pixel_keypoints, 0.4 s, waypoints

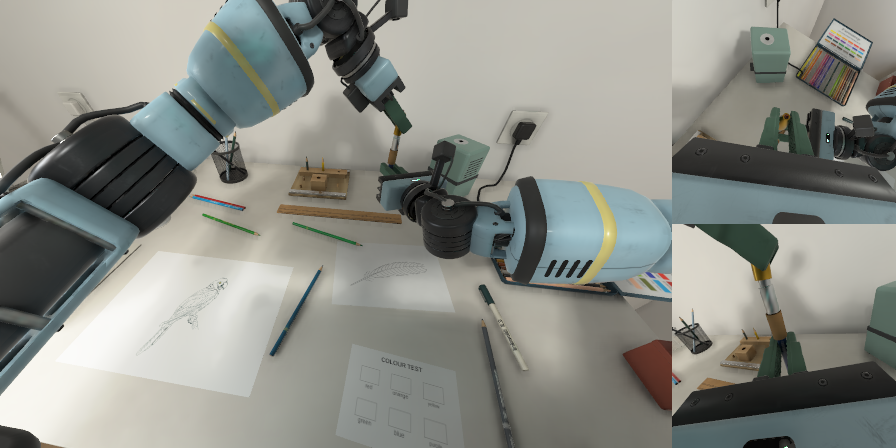R 114 -120 484, -23 -60 77, 97 -15 17, 10. L 120 -186 413, 66 43 61, 23 67 -71, 14. Base. Camera 368, 0 -73 -68

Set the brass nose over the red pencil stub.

R579458499547416501556415497 L518277514565352513560347489 B500500500
